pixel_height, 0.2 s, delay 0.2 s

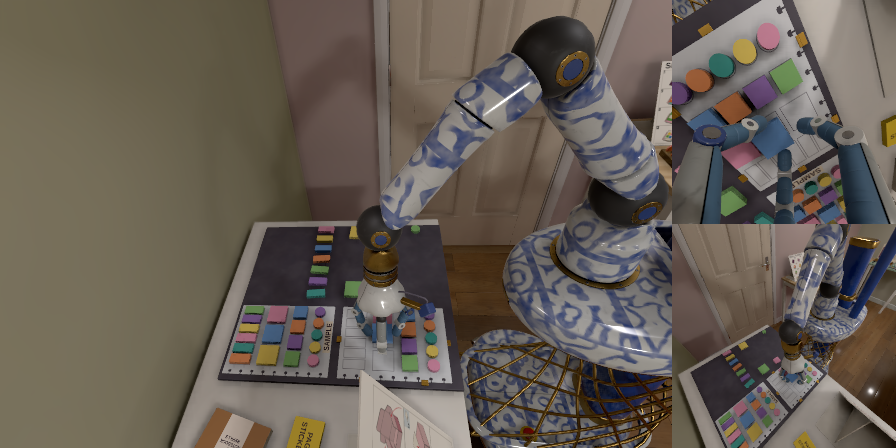R 19 672 396, -2 98 -20, -90 -10 -42, 41, tips 0 -30 146, 22 13 146, -26 16 146. Base. Camera 715, -7 68 73, 99 11 0

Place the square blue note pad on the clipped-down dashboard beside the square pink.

R381338031500502500497t500503500i500500500m501497500 B500500500
